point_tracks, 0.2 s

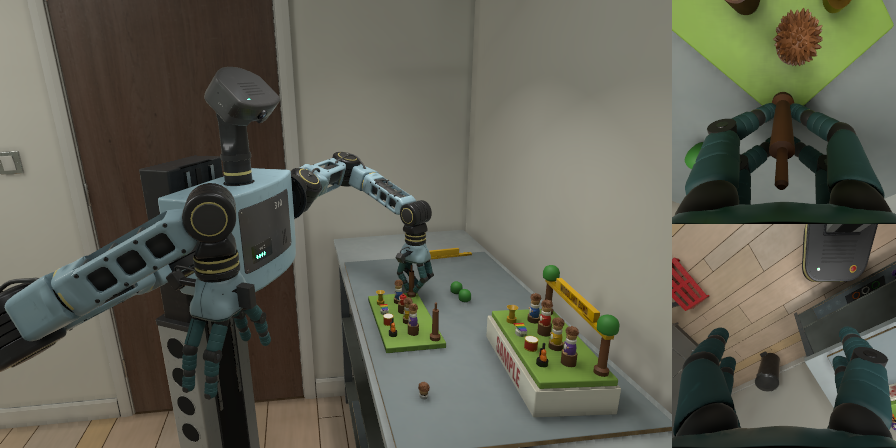R -154 194 670, 4 95 31, 41 -30 86, 112, tips 19 -66 131, 19 66 131, -19 66 131, -19 -66 131. L 233 180 1365, 4 95 30, -75 -17 63, 10, tips 19 12 131, 19 -14 131, -19 -6 128, -19 5 128. Base. Camera 652, -5 -95 -30
0: (218.7, 281.5, 0.633)
1: (198.3, 384.2, 0.613)
2: (254.3, 334.3, 0.727)
3: (0.019, -0.066, 0.131)
4: (0.019, 0.066, 0.131)
5: (-0.019, 0.066, 0.131)
6: (-0.019, -0.066, 0.131)
10: (414.3, 245.9, 1.329)
11: (409.6, 282.8, 1.375)
12: (418.2, 285.3, 1.356)
13: (0.019, 0.012, 0.131)
14: (0.019, -0.014, 0.131)
15: (-0.019, -0.006, 0.128)
16: (-0.019, 0.005, 0.128)
base: (0.000, 0.000, 0.000)

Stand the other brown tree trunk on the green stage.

0: (218.8, 281.6, 0.633)
1: (198.4, 384.3, 0.613)
2: (254.5, 334.4, 0.727)
10: (414.3, 246.1, 1.329)
11: (411.0, 283.3, 1.372)
12: (416.8, 285.0, 1.359)
13: (0.019, 0.007, 0.130)
14: (0.019, -0.005, 0.128)
15: (-0.019, -0.003, 0.126)
16: (-0.019, 0.002, 0.126)
